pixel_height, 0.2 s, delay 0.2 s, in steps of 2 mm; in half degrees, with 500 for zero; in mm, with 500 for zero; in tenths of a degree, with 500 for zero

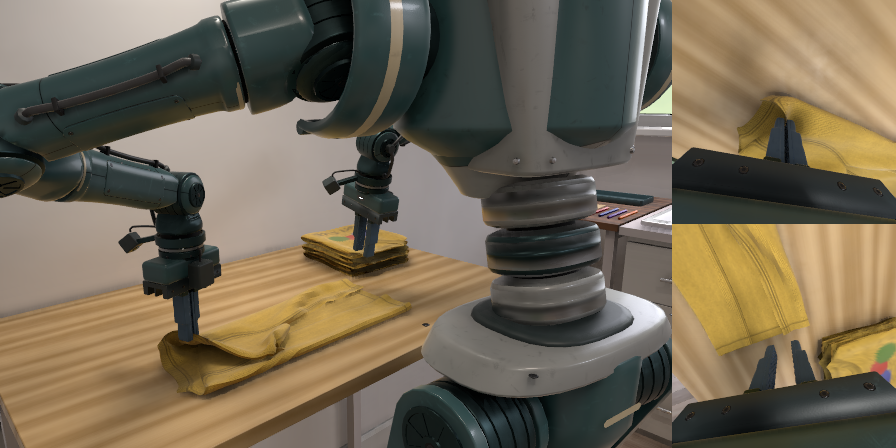R 48 286 992, -12 98 16, -59 -20 78, 21. L -228 334 730, -1 100 0, 47 0 88, 2. Base. Camera 1186, -1 23 97, 100 2 0

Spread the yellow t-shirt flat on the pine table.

R363246450 L181319432500506500502 B500500500
